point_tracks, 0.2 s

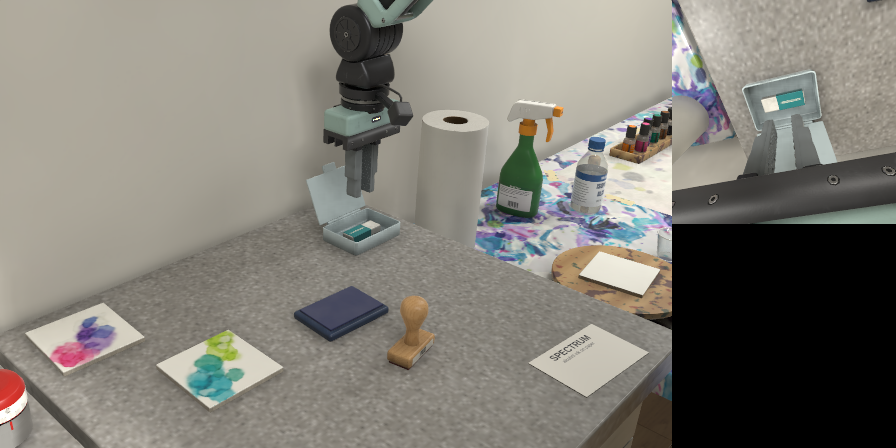R 36 -56 1088, -2 90 44, -70 31 -65, 18. Camera 515, 2 -90 -44
0: (362.6, 104.6, 1.034)
1: (368.4, 180.9, 1.100)
2: (350.6, 188.0, 1.075)

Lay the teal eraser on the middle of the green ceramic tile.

0: (364.7, 116.7, 1.039)
1: (375.4, 189.6, 1.113)
2: (346.4, 201.5, 1.072)
